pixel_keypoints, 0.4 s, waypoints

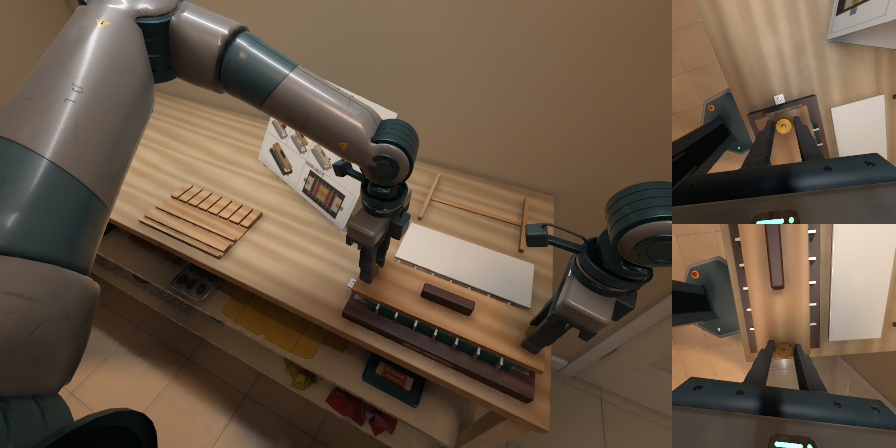R 329 181 501, 0 70 72, 64 -55 53, 37. L 71 86 593, 0 70 72, 58 -59 57, 36. Base. Camera 567, 0 -70 -72

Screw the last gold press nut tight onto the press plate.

R739605500692681503704645499 L541500499543551498527578501 B500500500
